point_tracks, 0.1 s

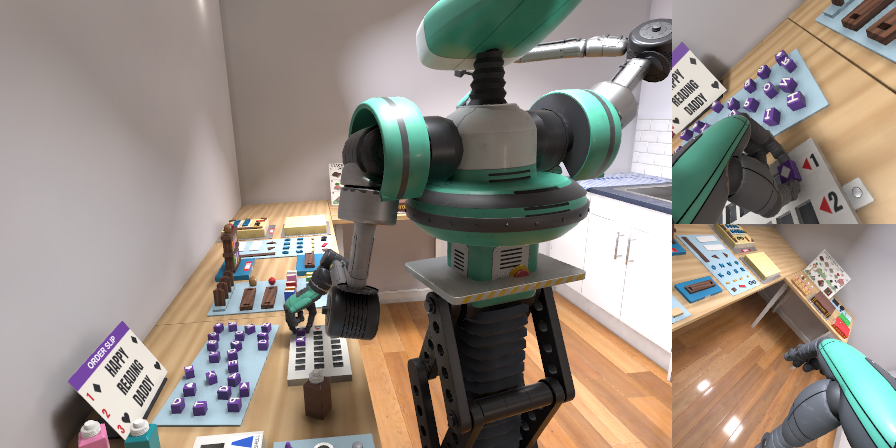R 387 -267 1255, 5 97 25, -30 -23 93, 96, tips 15 -12 123, 21 106 124, 4 106 125, -13 107 122, -28 104 102. L -98 291 1177, 4 96 26, 100 -6 4, 9, tips 15 -29 123, 16 -62 125, 7 -45 63, -10 -43 56, -22 -41 51. Base. Camera 606, -5 -97 -25
0: (467.6, 90.0, 1.225)
1: (478.5, 133.2, 1.201)
2: (455.3, 132.0, 1.309)
3: (0.015, -0.012, 0.123)
4: (0.021, 0.106, 0.124)
5: (0.004, 0.106, 0.125)
6: (-0.013, 0.107, 0.122)
7: (-0.028, 0.104, 0.102)
10: (296.5, 288.3, 1.146)
11: (304.7, 328.0, 1.178)
12: (294.2, 328.7, 1.177)
13: (0.015, -0.029, 0.123)
14: (0.016, -0.062, 0.125)
15: (0.007, -0.045, 0.063)
16: (-0.010, -0.043, 0.056)
17: (-0.022, -0.041, 0.051)
base: (0.000, 0.000, 0.000)

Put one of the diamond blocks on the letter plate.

0: (466.3, 90.2, 1.227)
1: (477.3, 133.2, 1.203)
2: (454.2, 132.1, 1.311)
10: (296.2, 288.8, 1.146)
11: (303.1, 328.7, 1.177)
12: (295.9, 329.3, 1.176)
13: (0.015, -0.028, 0.123)
14: (0.016, -0.063, 0.125)
16: (-0.010, -0.043, 0.057)
17: (-0.021, -0.041, 0.051)
